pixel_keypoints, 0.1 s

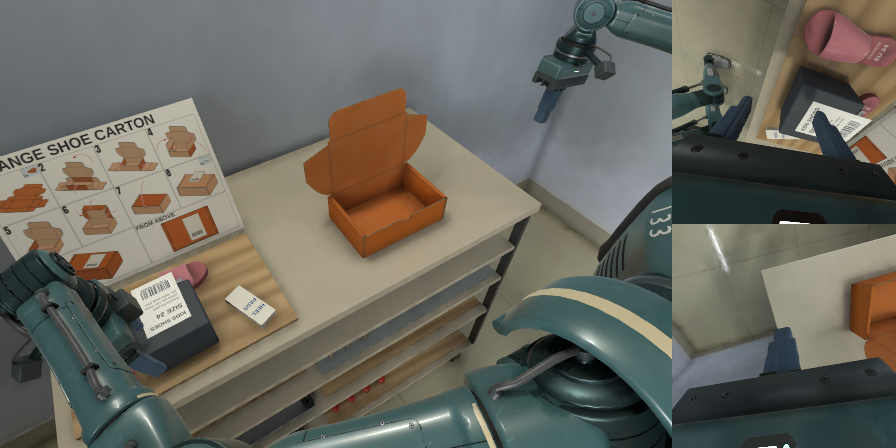R 437 -229 869, -11 74 66, -86 26 -44, 0. L -288 184 615, 20 57 80, -63 -55 55, 80. Base. Camera 696, -4 -68 -73

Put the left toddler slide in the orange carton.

R730253500705337500699339500 L254636503297648502321719502 B514519498
